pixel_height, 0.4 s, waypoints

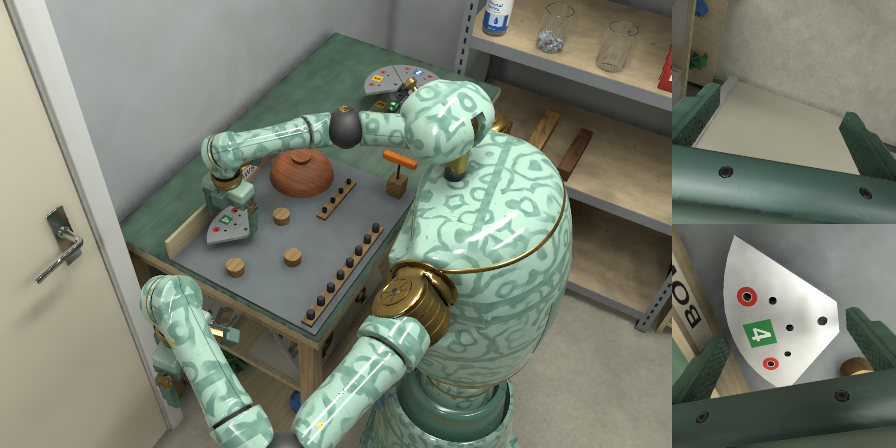R -220 1120 1045, 0 100 0, 87 0 -50, 107. L -230 1010 575, 1 100 0, -38 0 -92, 110. Base. Camera 1178, 2 74 68, 100 -2 0

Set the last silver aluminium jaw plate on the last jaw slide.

R232221047500501500500 L191371168500501501500 B500500500
